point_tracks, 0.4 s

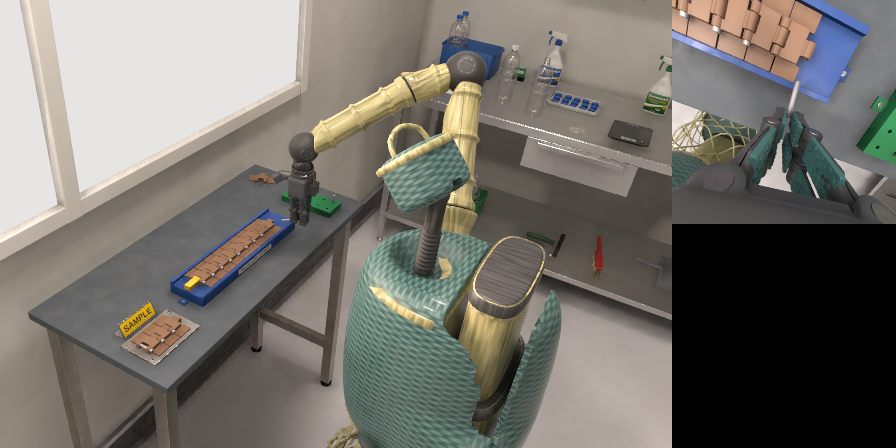R -107 -20 1850, -8 83 56, 39 -49 78, 8. Base. Camera 1100, 9 -83 -55
0: (300.9, 181.4, 1.783)
1: (296.7, 218.7, 1.839)
2: (300.8, 214.1, 1.861)
base: (0.000, 0.000, 0.000)

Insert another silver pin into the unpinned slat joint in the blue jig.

0: (301.6, 200.8, 1.764)
1: (288.2, 232.4, 1.831)
2: (291.8, 229.3, 1.846)
